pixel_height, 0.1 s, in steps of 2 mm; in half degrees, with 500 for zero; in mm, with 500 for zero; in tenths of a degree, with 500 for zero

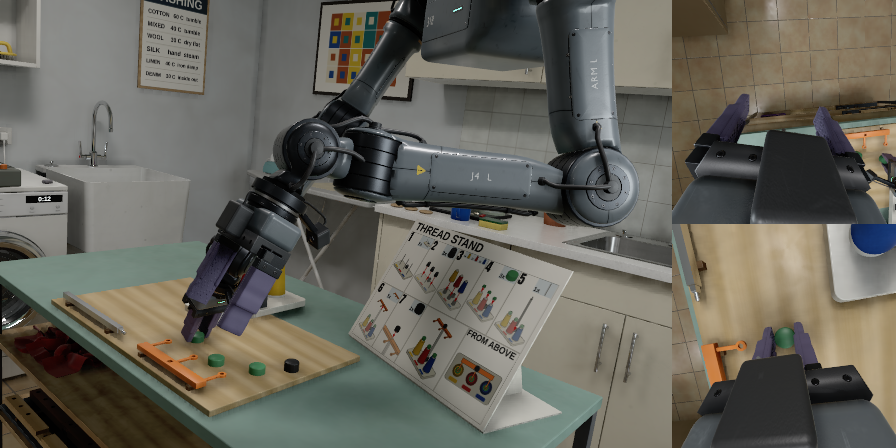R -230 448 1083, -35 88 32, 68 0 73, 28. L -114 230 635, -40 88 -25, -54 0 84, 94. Base. Camera 1280, 2 19 98, 99 -10 0

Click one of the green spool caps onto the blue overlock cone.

R196327419500500500472 L215304525
